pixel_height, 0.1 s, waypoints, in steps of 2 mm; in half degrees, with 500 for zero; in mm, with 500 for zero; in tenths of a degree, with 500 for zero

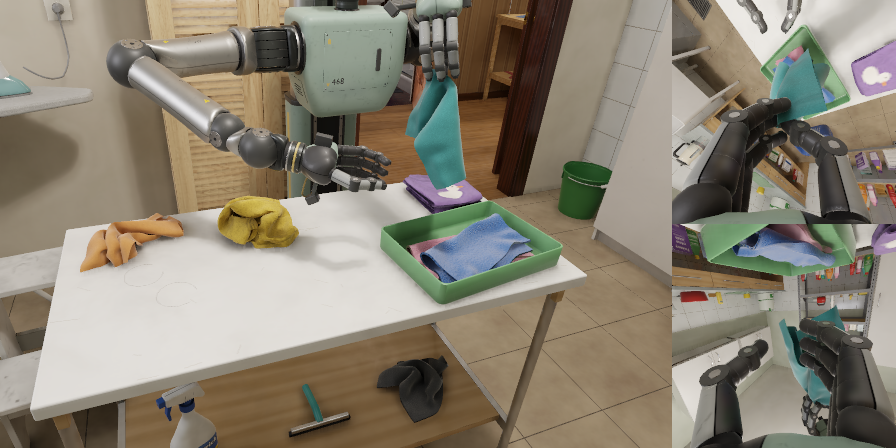R 93 391 832, 98 17 -13, 13 -1 99, 36, tips 0 -28 145, 23 26 147, 0 26 147, -23 26 147. L 196 201 880, 12 94 -31, 33 26 91, 0, tips 0 5 143, 23 -2 144, 0 -13 148, -23 -1 144. Base. Camera 1374, 2 51 86, 100 -3 0

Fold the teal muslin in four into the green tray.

R389175493500514500495t500503500i500499500m500499500r500499500 L441071586501500501500t500493497i500499500m500511496r500499500 B500500501
